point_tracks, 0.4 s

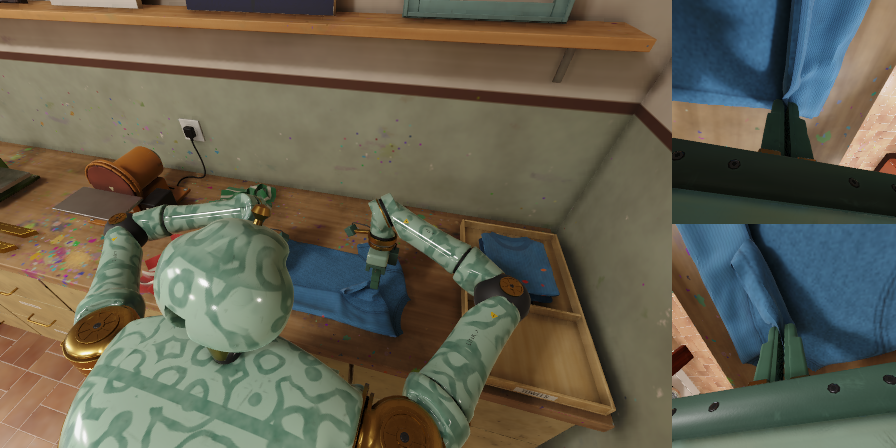R 103 155 822, -6 87 49, 28 -45 84, 4. L -225 144 878, -4 85 52, -29 49 -82, 2. Base. Camera 738, -1 -73 -68
0: (380.1, 243.6, 0.764)
1: (373.2, 284.6, 0.812)
2: (374.9, 279.1, 0.832)
10: (251.0, 238.9, 0.816)
11: (253.0, 276.7, 0.869)
12: (257.0, 271.7, 0.888)
base: (0.000, 0.000, 0.000)

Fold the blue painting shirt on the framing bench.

0: (378.6, 243.4, 0.717)
1: (371.6, 286.1, 0.769)
2: (373.5, 279.5, 0.790)
10: (250.9, 239.0, 0.815)
11: (253.2, 276.4, 0.870)
12: (256.8, 272.0, 0.886)
